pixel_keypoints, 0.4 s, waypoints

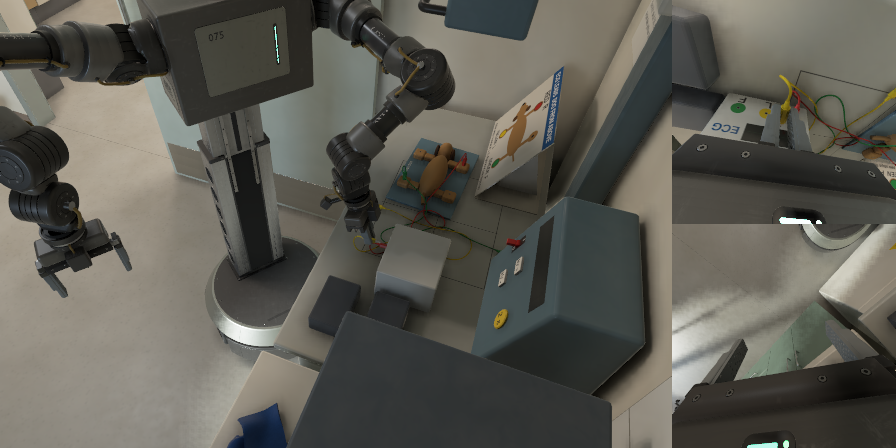R -466 102 898, -1 66 75, 86 -38 35, 110. L 88 35 1229, 26 71 65, 37 -70 62, 12. Base. Camera 1873, 1 -66 -75

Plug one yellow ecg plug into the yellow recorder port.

R234518500 L522494510534538506531547512 B500500500
